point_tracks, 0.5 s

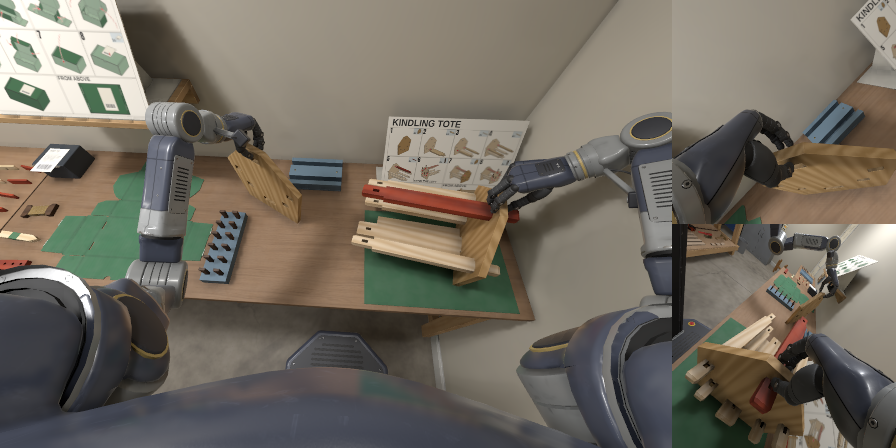R 389 -42 575, -12 49 86, -99 -14 -5, 11, tips 20 35 123, 26 63 126, 7 60 125, -10 42 56, -22 42 51. L -219 -203 663, 6 36 93, -34 89 -32, 21, tips 10 -26 124, 24 -60 126, 6 -64 126, -10 -43 56, -22 -41 51. Base. Head 4 60. Camera 1605, 0 -50 -87
0: (544.4, 170.6, 0.472)
1: (507.0, 206.0, 0.576)
2: (494.3, 204.0, 0.574)
3: (0.020, 0.035, 0.123)
4: (0.026, 0.063, 0.126)
5: (0.007, 0.060, 0.125)
6: (-0.010, 0.042, 0.056)
7: (-0.022, 0.042, 0.051)
10: (234.1, 113.9, 0.551)
11: (250.5, 154.3, 0.656)
12: (257.3, 142.2, 0.669)
13: (0.010, -0.026, 0.124)
14: (0.024, -0.060, 0.126)
15: (0.006, -0.064, 0.126)
16: (-0.010, -0.043, 0.056)
17: (-0.022, -0.041, 0.051)
base: (0.000, 0.000, 0.000)
head: (0.061, 1.048)

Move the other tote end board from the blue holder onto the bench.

0: (542.7, 172.5, 0.479)
1: (504.1, 206.9, 0.583)
2: (495.9, 205.7, 0.582)
3: (0.019, 0.063, 0.111)
4: (0.021, 0.043, 0.118)
5: (0.005, 0.045, 0.117)
6: (-0.010, 0.043, 0.056)
7: (-0.021, 0.041, 0.052)
10: (230.4, 102.7, 0.524)
11: (247.3, 150.0, 0.625)
12: (257.6, 132.1, 0.645)
13: (0.015, -0.019, 0.125)
14: (0.023, -0.074, 0.126)
15: (0.006, -0.074, 0.126)
16: (-0.010, -0.041, 0.063)
17: (-0.021, -0.040, 0.057)
head: (0.058, 1.047)
